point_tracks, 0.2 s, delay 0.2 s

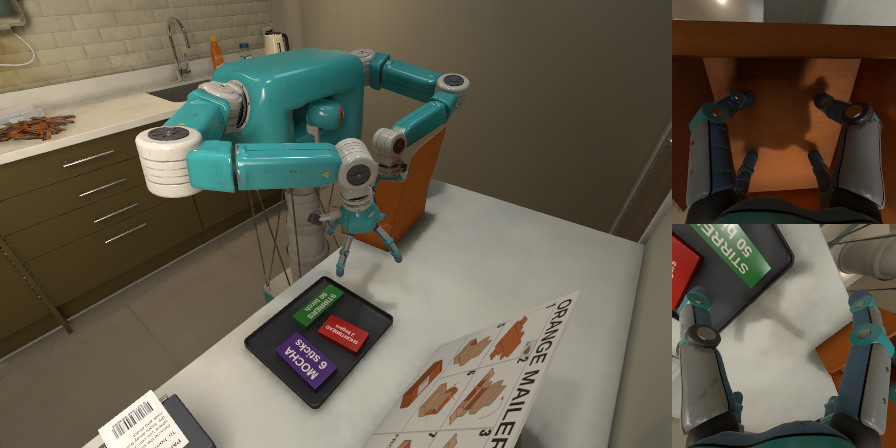R 57 47 725, 13 70 70, 56 -63 54, 126, tips 0 -87 115, 84 0 117, 0 92 112, -85 0 116. L 160 -37 1001, 9 83 55, 98 -17 10, 92, tips 0 50 123, 49 0 123, 0 -56 124, -52 0 124. Base. Camera 1377, -3 -81 -58
0: (356.8, 203.4, 0.642)
1: (343.2, 268.5, 0.686)
2: (378.0, 223.2, 0.764)
3: (0.000, -0.087, 0.115)
4: (0.084, 0.000, 0.117)
5: (0.000, 0.092, 0.112)
6: (-0.085, 0.000, 0.116)
10: (388.5, 174.1, 0.935)
11: (406.6, 207.5, 1.007)
12: (370.3, 213.7, 0.996)
13: (0.000, 0.050, 0.123)
14: (0.049, 0.000, 0.123)
15: (0.000, -0.056, 0.124)
16: (-0.052, 0.000, 0.124)
base: (0.000, 0.000, 0.000)

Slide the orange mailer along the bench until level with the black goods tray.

0: (347.9, 228.7, 0.585)
1: (321.3, 292.9, 0.634)
2: (380.8, 257.4, 0.690)
3: (0.000, -0.068, 0.123)
4: (0.064, 0.000, 0.123)
5: (0.000, 0.105, 0.099)
6: (-0.067, 0.000, 0.123)
10: (387.8, 177.3, 0.905)
11: (411.8, 210.9, 0.962)
12: (376.4, 220.8, 0.958)
13: (0.000, 0.049, 0.123)
14: (0.050, 0.000, 0.124)
15: (0.000, -0.050, 0.124)
16: (-0.050, 0.000, 0.124)
